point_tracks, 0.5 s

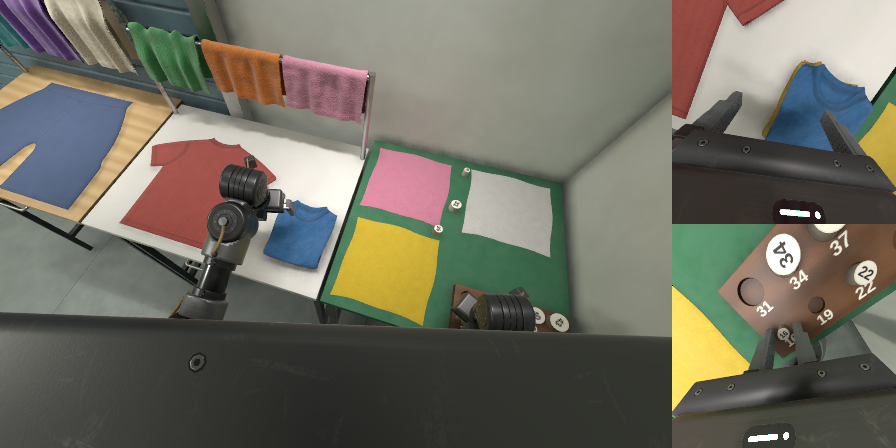R 319 238 697, 11 37 92, 71 62 -33, 26. L -179 -36 769, 1 20 98, 100 3 -2, 110. Base. Camera 1563, 0 -48 -88
0: (484.3, 317.2, 0.587)
1: (457.9, 313.7, 0.705)
2: (474.1, 327.4, 0.690)
10: (255.9, 197.0, 0.652)
11: (292.6, 210.5, 0.768)
12: (244.4, 209.0, 0.770)
base: (0.000, 0.000, 0.000)

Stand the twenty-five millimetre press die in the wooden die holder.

0: (485.0, 293.3, 0.577)
1: (455.7, 291.6, 0.698)
2: (477.4, 309.8, 0.677)
